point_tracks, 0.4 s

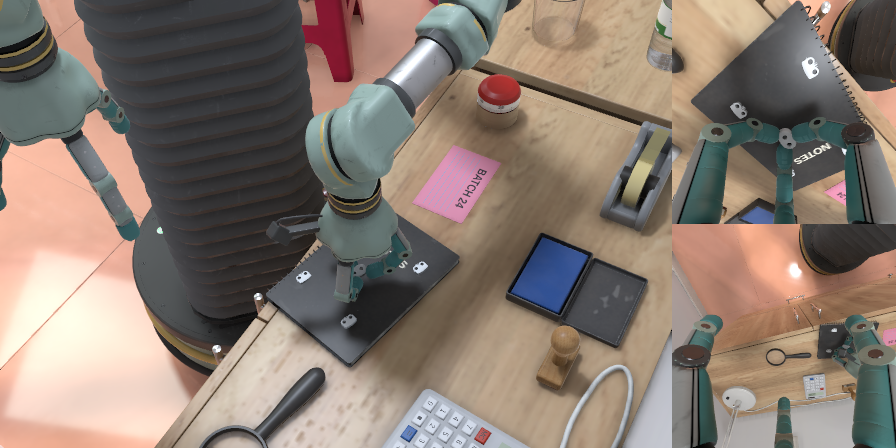R -246 -42 762, 7 62 78, 97 -22 9, 142, tips 0 -82 147, 71 41 147, -71 41 147. L 31 67 989, 7 63 78, -64 -57 52, 15, tips 0 18 132, 13 -7 132, -13 -7 132. Camera 844, -7 -62 -78
0: (35.0, 85.6, 0.668)
1: (-4.6, 197.5, 0.755)
2: (163.4, 162.1, 0.769)
3: (0.000, -0.082, 0.147)
4: (0.071, 0.041, 0.147)
5: (-0.071, 0.041, 0.147)
10: (355.2, 216.0, 0.896)
11: (350.8, 268.1, 0.998)
12: (369.0, 285.1, 0.980)
13: (0.000, 0.018, 0.132)
14: (0.013, -0.007, 0.132)
15: (-0.013, -0.007, 0.132)

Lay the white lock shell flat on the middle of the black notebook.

0: (35.1, 85.8, 0.668)
1: (-4.7, 197.6, 0.755)
2: (163.3, 162.4, 0.769)
10: (359.1, 213.2, 0.915)
11: (358.0, 267.7, 1.013)
12: (368.4, 277.5, 1.003)
13: (0.000, 0.015, 0.130)
14: (0.010, -0.003, 0.130)
15: (-0.010, -0.003, 0.130)
